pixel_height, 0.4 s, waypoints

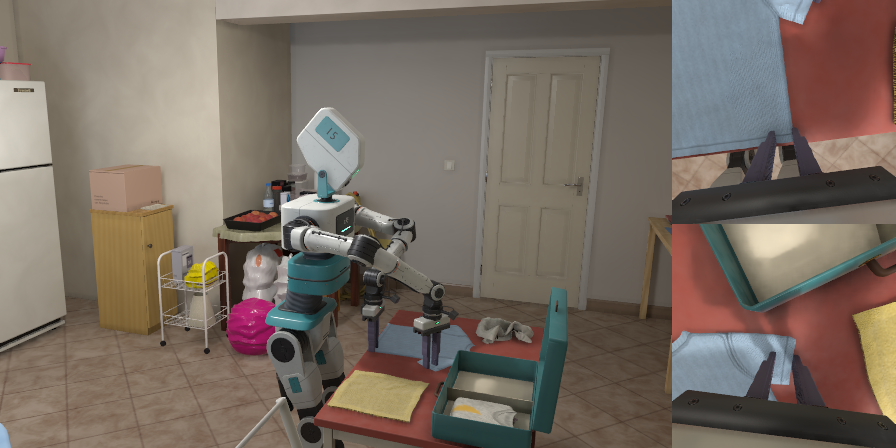R 325 881 1890, 0 100 0, -80 0 -60, 30. L 138 881 2029, 1 100 0, -34 0 -94, 29. Base. Camera 895, 0 21 98, 100 0 0

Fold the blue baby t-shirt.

R430363011501499500491 L373346011500500501492 B500500500
